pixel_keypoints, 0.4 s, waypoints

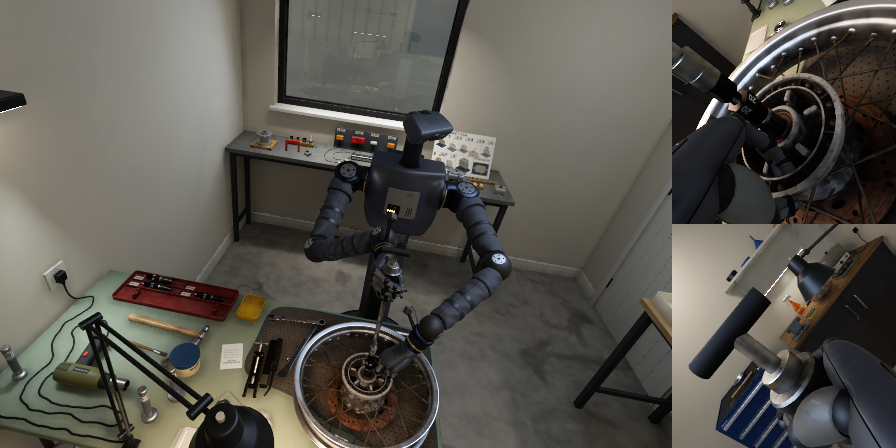R 168 163 944, 56 54 -62, -82 25 -52, 0, tips 16 51 117, 19 56 124, 5 37 118, -12 45 120, -26 63 109. L 166 476 1197, -8 84 54, 94 -12 33, 16, tips 10 -30 123, 21 -59 124, 10 -62 123, -10 -42 56, -22 -41 51. Base. Camera 1157, 11 -83 -54

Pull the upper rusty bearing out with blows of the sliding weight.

R526608581556648588551652589t506529481i501476488m500500500r501497499l499495499 L556687510553720508548724513t511453474i498524489m495521490r500500500l500500500 B500500500
